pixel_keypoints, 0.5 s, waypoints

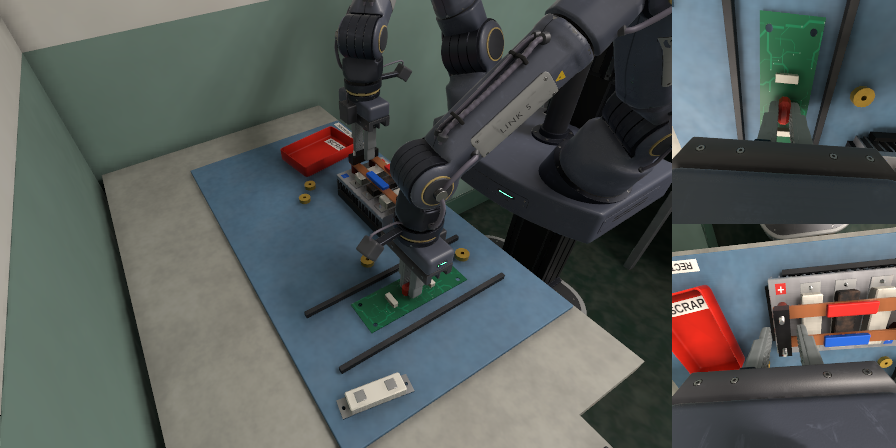R 58 -156 831, 6 73 68, 50 57 -65, 31. L 123 100 650, 6 73 68, -50 -57 65, 13. Base. Camera 551, -6 -73 -68

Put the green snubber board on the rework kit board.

R526310505524388492529394517 L579512500565577507583606492 B500500500
